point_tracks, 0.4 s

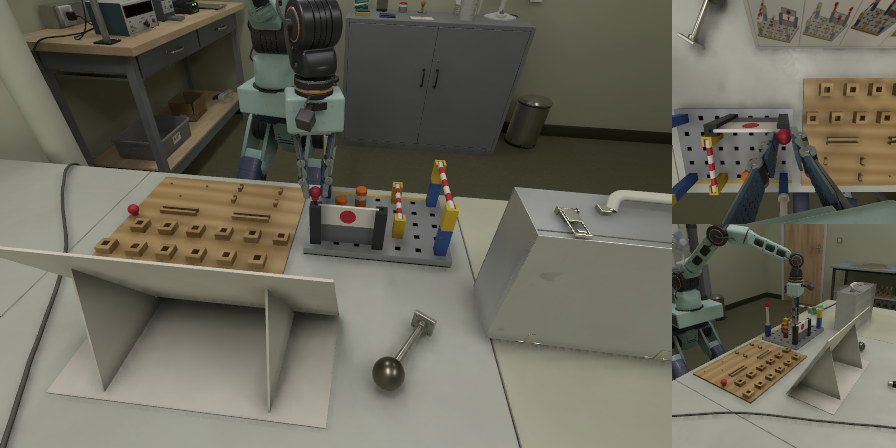R -41 -75 681, -3 78 62, -99 7 -14, 22. Base. Camera 533, 3 -78 -63
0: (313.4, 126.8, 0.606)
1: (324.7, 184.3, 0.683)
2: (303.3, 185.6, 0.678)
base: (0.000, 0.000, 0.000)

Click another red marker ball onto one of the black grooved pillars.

0: (313.5, 132.7, 0.612)
1: (322.2, 189.1, 0.689)
2: (305.9, 190.1, 0.685)
